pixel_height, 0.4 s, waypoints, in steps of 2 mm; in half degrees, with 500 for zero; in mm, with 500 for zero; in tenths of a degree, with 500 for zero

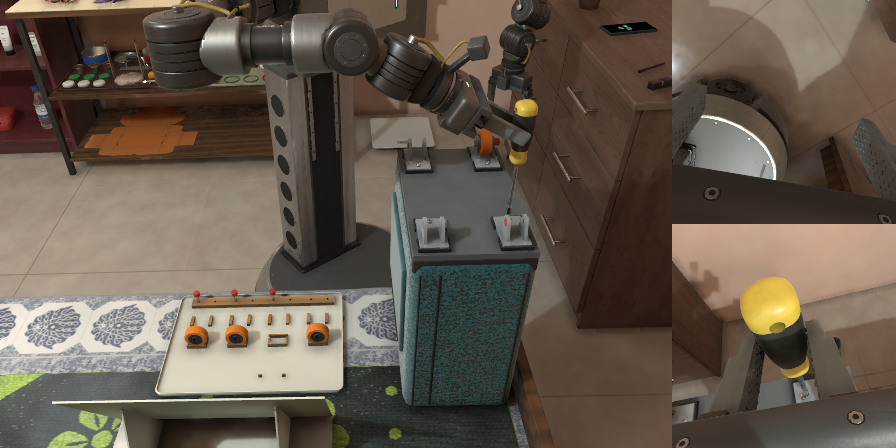R 255 455 809, 87 50 -2, -2 0 -100, 33. L 474 847 1631, -1 100 0, 63 0 -77, 110. Base. Camera 1521, -2 61 79, 100 4 0

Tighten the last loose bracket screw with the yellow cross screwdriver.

R514127534500498500467 L506108337 B500500500
